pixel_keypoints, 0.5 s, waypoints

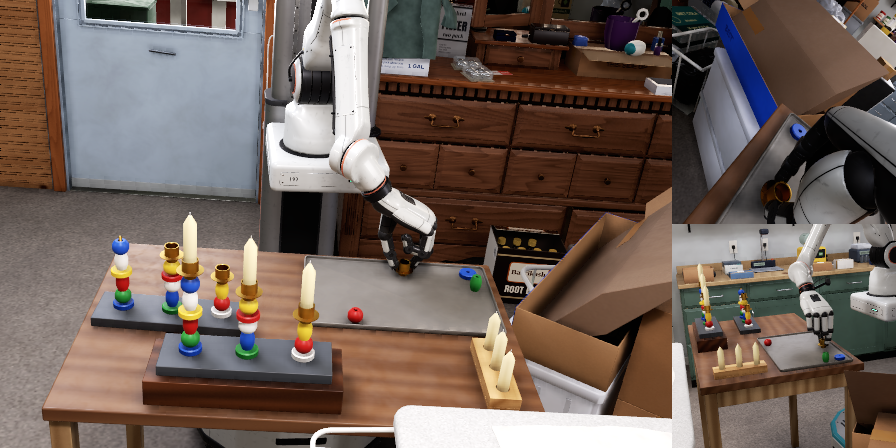R 151 82 1729, -6 88 47, 99 -1 13, 9, tips 21 45 177, 24 88 178, 8 62 103, -14 57 91, -30 56 83. Camera 874, 8 -89 -45

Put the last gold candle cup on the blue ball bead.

R558463481549537481557536481t501513497i500489497m502500492r500501492l501502493
